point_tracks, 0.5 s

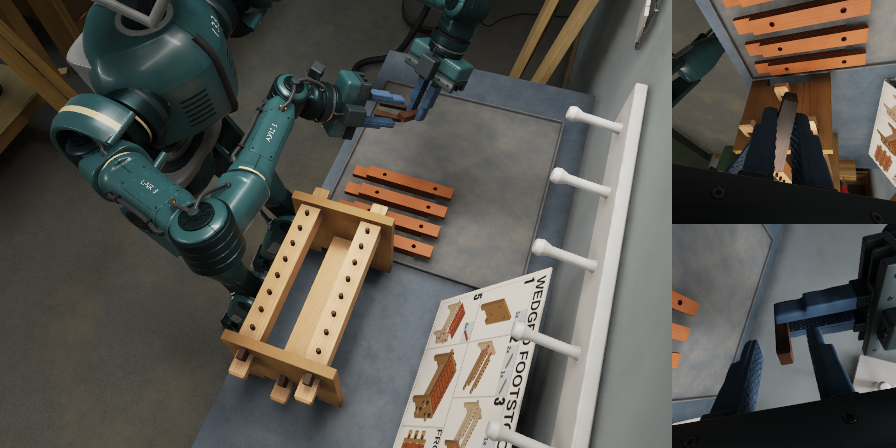R 103 -208 996, 89 1 46, 31 -75 -59, 38. L 153 -213 1020, -31 73 60, 66 63 -42, 13. Base. Camera 1863, -7 -51 -86
0: (333.2, 103.0, 0.941)
1: (385.3, 123.8, 1.013)
2: (397.1, 96.6, 0.979)
10: (443.7, 51.1, 0.948)
11: (422.3, 114.7, 1.013)
12: (409.8, 105.3, 1.027)
base: (0.000, 0.000, 0.000)

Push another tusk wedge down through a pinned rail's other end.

0: (337.3, 104.7, 0.942)
1: (389.5, 125.8, 1.013)
2: (401.5, 98.9, 0.978)
10: (443.6, 51.1, 0.947)
11: (419.8, 112.8, 1.016)
12: (412.1, 107.1, 1.024)
